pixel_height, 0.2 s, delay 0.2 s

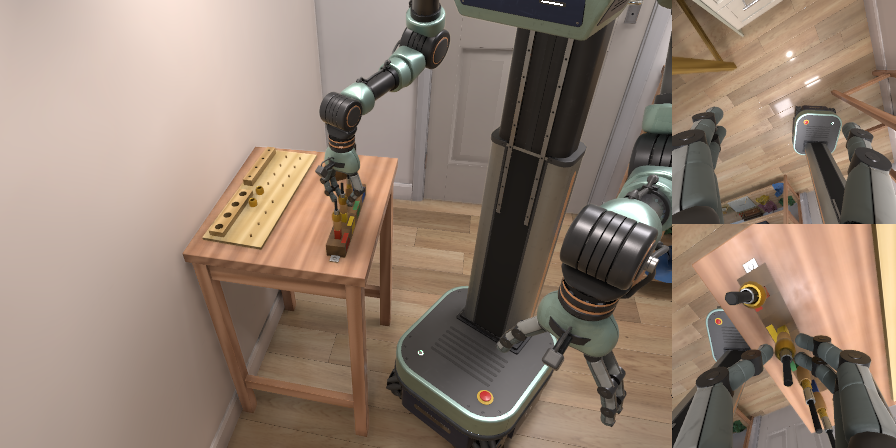R -27 739 974, -3 100 2, -79 -4 62, 23, tips 0 -20 145, 12 20 147, -12 20 146. L 257 597 374, 0 100 0, -72 0 69, 126, tips 0 75 145, 12 -74 147, -12 -74 147. Base. Camera 850, -4 65 76, 100 6 0

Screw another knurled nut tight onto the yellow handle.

R342195111500393500501t500499500i500500500m500500500 L555374253 B500500500
